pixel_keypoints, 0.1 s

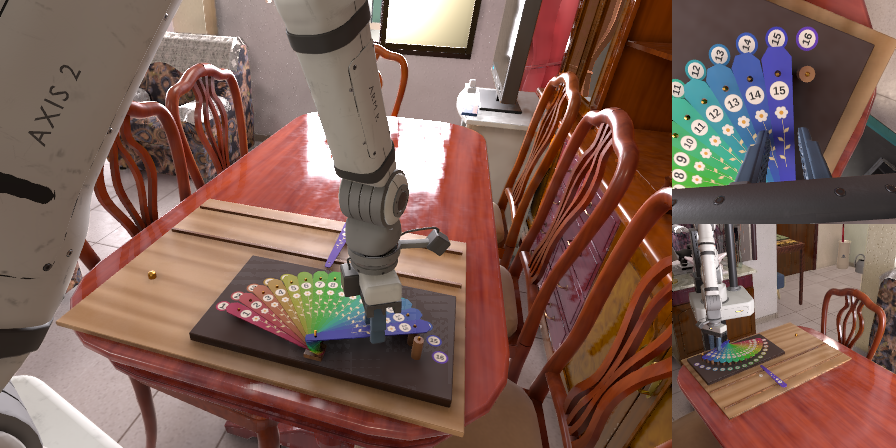R 58 153 609, 5 85 52, 16 51 -85, 28. Base. Camera 513, 3 -86 -51

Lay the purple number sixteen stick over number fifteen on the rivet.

R537551498 B500500500
